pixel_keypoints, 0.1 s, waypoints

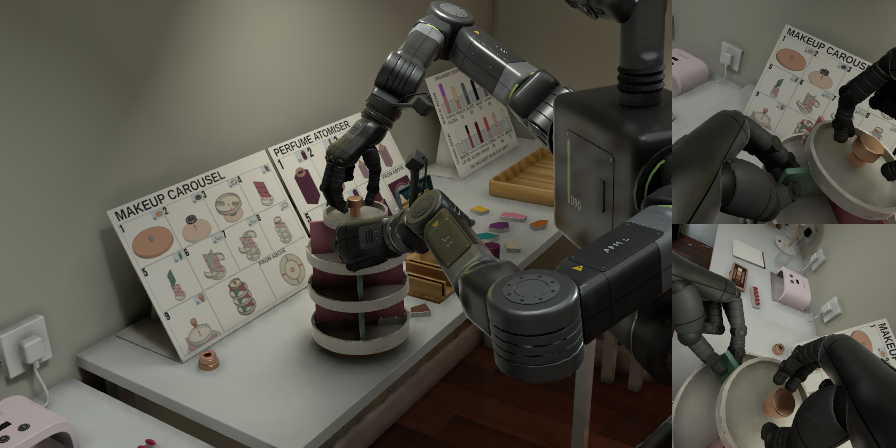R 33 -39 1354, 6 92 38, -89 22 -40, 38, tips 15 20 124, 24 73 125, 6 73 125, -10 40 65, -22 39 59. L 37 35 1306, -2 23 97, 100 -7 3, 1, tips 15 -37 124, 24 -53 126, 6 -53 125, -10 -43 56, -22 -42 51. Base. Camera 1524, -6 -93 -37

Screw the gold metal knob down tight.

R515364500524456509512474489t500499500i500501500m500501500r500500501l500500501 L524505500526529499517530500t502483494i497510496m499507496r500500500l501501501 B500500501
